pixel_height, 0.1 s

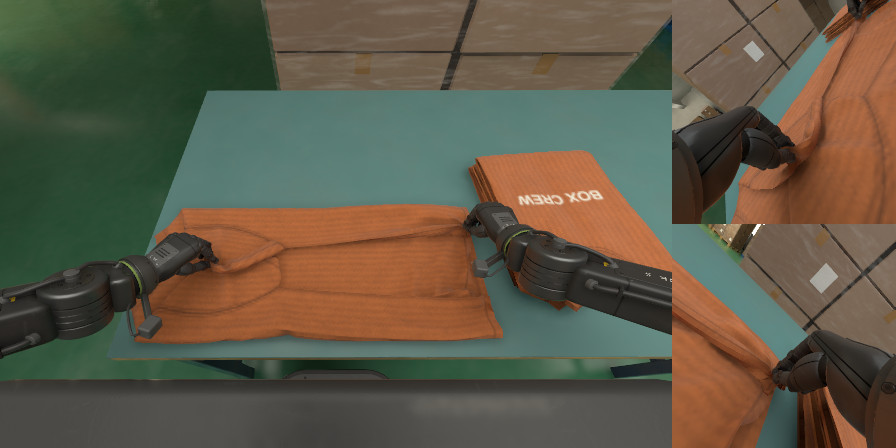R 276 512 312, -3 94 34, -8 -34 94, 0, tips 14 37 104, 18 43 106, 3 40 106, -11 38 102, -23 40 92. L -238 502 229, 16 95 27, -50 31 -81, 0, tips 12 -34 105, 18 -45 106, 3 -40 105, -11 -38 102, -23 -39 91. Base. Head 0 58. Camera 547, 0 85 53, 100 0 0

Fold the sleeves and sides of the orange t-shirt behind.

R469229032500500500500t504535477i497477488m502489493r500500500l500500500 L208263043t506461475i497526486m502511493r500500500l500500500 B500500500
